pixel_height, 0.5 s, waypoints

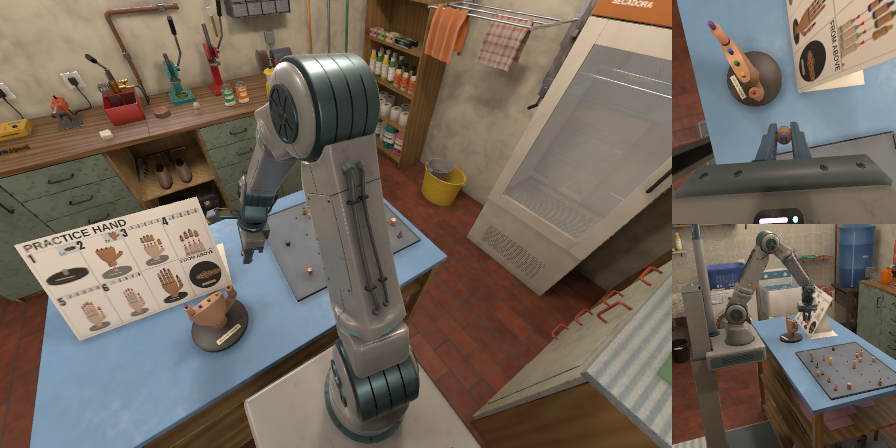R -247 598 429, -32 94 -12, -38 -1 92, 18. Base. Camera 776, 0 74 68, 100 0 0

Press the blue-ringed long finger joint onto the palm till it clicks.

R196289199499457500482 B500500500
